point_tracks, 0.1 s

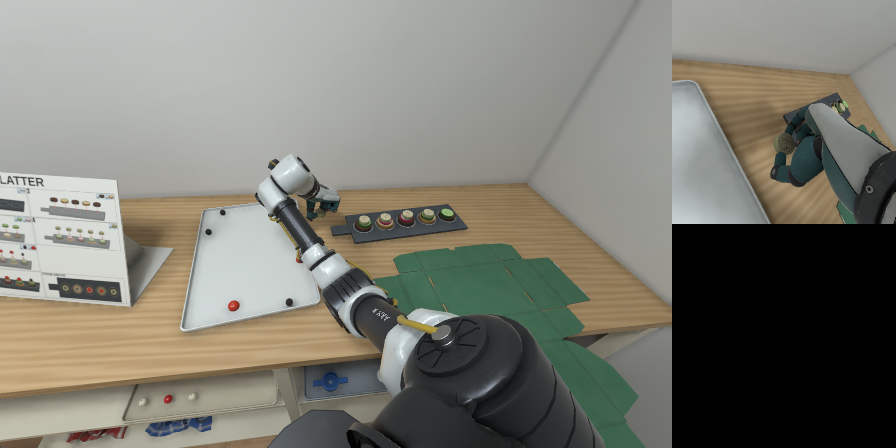R -45 -26 797, -3 74 67, 70 -46 55, 17, tips 17 24 107, 17 67 108, 6 45 63, -10 42 56, -22 42 51. Base. Head -46 40. Camera 586, 3 -74 -67
0: (320.1, 181.0, 0.717)
1: (315.9, 217.1, 0.787)
2: (324.7, 211.7, 0.808)
3: (0.017, 0.024, 0.107)
4: (0.017, 0.067, 0.108)
5: (0.006, 0.045, 0.063)
6: (-0.010, 0.042, 0.056)
7: (-0.022, 0.042, 0.051)
base: (0.000, 0.000, 0.000)
head: (-0.809, 0.701)

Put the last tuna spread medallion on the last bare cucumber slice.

0: (338.3, 177.3, 0.734)
1: (334.1, 211.9, 0.808)
2: (339.2, 208.9, 0.820)
3: (0.017, 0.028, 0.105)
4: (0.019, 0.060, 0.105)
5: (0.006, 0.046, 0.062)
6: (-0.011, 0.042, 0.057)
